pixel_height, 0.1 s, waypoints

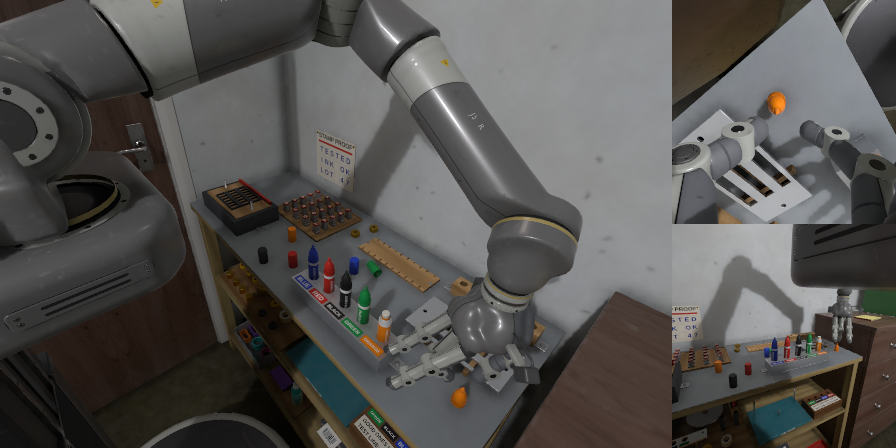R 222 500 316, -6 100 0, -100 -6 0, 30, tips 0 -27 175, 30 124 157, 0 26 178, -30 120 161. Base. Camera 584, 1 55 83, 100 -2 0

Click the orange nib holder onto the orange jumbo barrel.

R465378071500500499501t500499500i500500500m500500500r500503497 B500500500
